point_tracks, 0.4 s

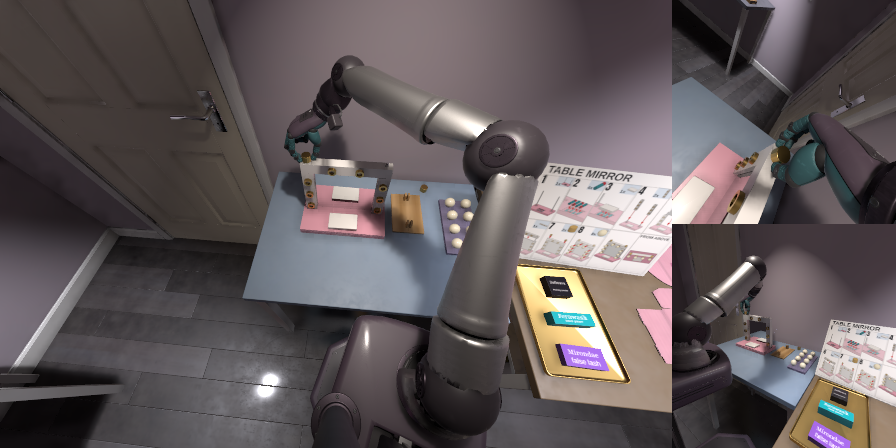R -84 -191 688, 1 53 85, -100 -1 2, 26, tips 15 27 125, 24 65 126, 7 70 125, -10 40 66, -21 39 60. Base. Camera 745, 0 -53 -85
0: (299.4, 116.9, 0.587)
1: (313.1, 155.3, 0.688)
2: (297.0, 155.1, 0.689)
3: (0.015, 0.027, 0.125)
4: (0.024, 0.065, 0.126)
5: (0.007, 0.070, 0.125)
6: (-0.010, 0.040, 0.066)
7: (-0.021, 0.039, 0.060)
base: (0.000, 0.000, 0.000)

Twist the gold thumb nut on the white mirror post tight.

0: (299.5, 117.6, 0.586)
1: (307.3, 158.2, 0.682)
2: (302.4, 153.6, 0.692)
3: (0.016, 0.043, 0.121)
4: (0.023, 0.058, 0.124)
5: (0.006, 0.062, 0.123)
6: (-0.010, 0.040, 0.063)
7: (-0.021, 0.039, 0.058)
